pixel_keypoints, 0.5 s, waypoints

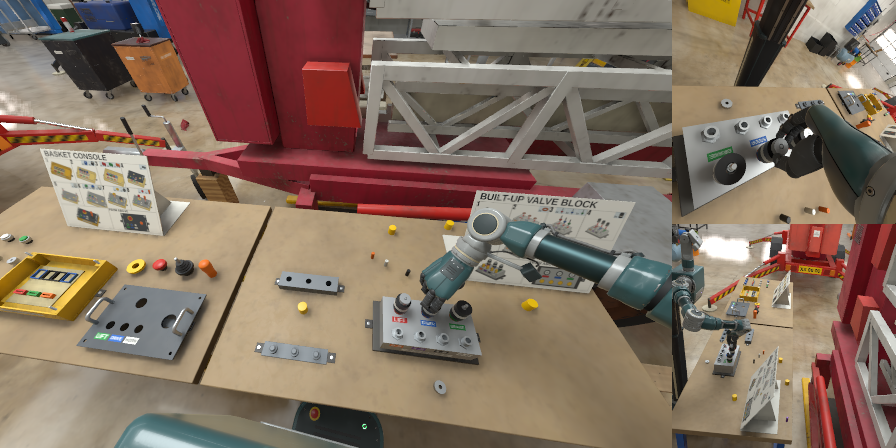R 250 193 560, 2 67 74, -81 44 -39, 20, tips 14 29 124, 24 65 125, 6 63 125, -10 41 58, -21 40 53. Base. Camera 698, 0 -65 -76

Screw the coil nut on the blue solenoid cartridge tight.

R619580495603618478593611517t504514497i499494498m500494498r499501499l500502498 B500501500
